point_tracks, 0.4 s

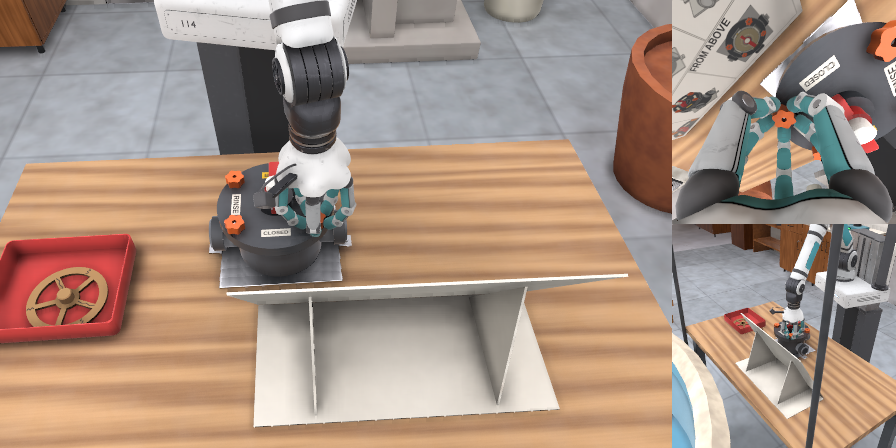R -30 -11 794, 0 65 76, 2 -76 65, 26, tips 0 -21 147, 19 -6 147, 12 17 147, -12 16 147, -19 -6 148. Camera 724, 1 -65 -76
0: (312.7, 155.6, 0.703)
1: (314.2, 227.5, 0.779)
2: (315.6, 204.5, 0.809)
3: (0.000, -0.021, 0.147)
4: (0.019, -0.006, 0.147)
5: (0.012, 0.017, 0.147)
6: (-0.012, 0.016, 0.147)
7: (-0.019, -0.006, 0.148)

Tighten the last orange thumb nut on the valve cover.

0: (313.2, 156.5, 0.703)
1: (313.4, 223.1, 0.786)
2: (316.8, 209.8, 0.803)
3: (0.000, 0.001, 0.134)
4: (-0.009, 0.003, 0.127)
5: (-0.006, -0.009, 0.127)
6: (0.005, -0.008, 0.127)
7: (0.009, 0.004, 0.127)
